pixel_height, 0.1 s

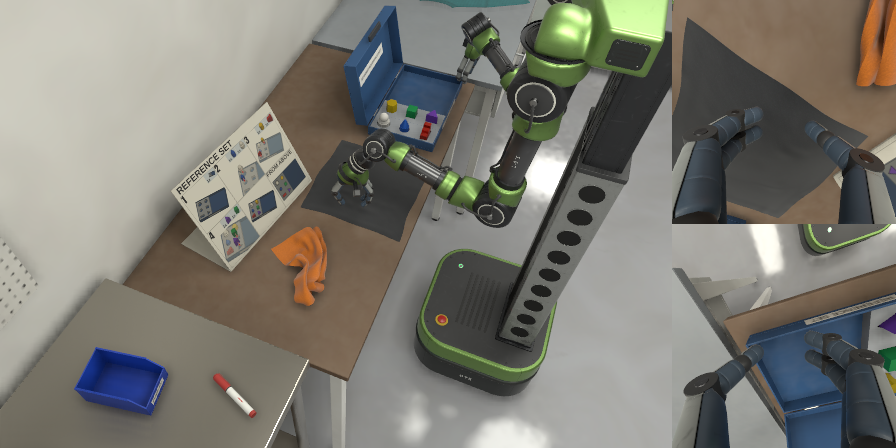R 456 1250 1664, -11 99 2, -56 -4 -82, 45, tips 0 -31 145, 12 30 147, -12 30 147. L 41 1285 1104, 1 100 0, -100 1 -5, 46, tips 0 32 146, 12 -31 147, -12 -31 147. Base. Camera 1363, -1 78 62, 100 1 0

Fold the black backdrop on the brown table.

R452082114503465499501t500499500i500501500m500501500 L348202077500511502501t500500500i500500500m500500500 B500500500
